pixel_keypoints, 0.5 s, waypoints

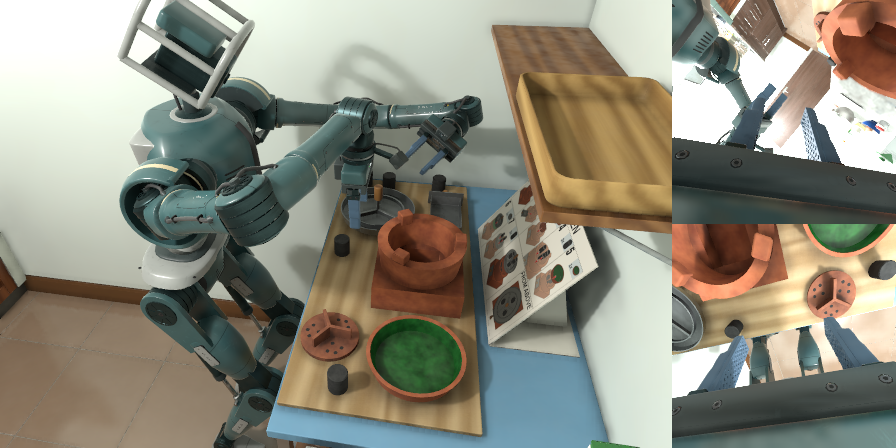R 48 -32 996, 5 79 61, -19 61 -77, 86. L 190 -146 1128, -69 65 -32, 72 68 -17, 42. Base. Camera 876, -2 -79 -61

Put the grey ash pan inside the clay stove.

R495547530506599501501623547 L614357603609425643587414640 B500500500
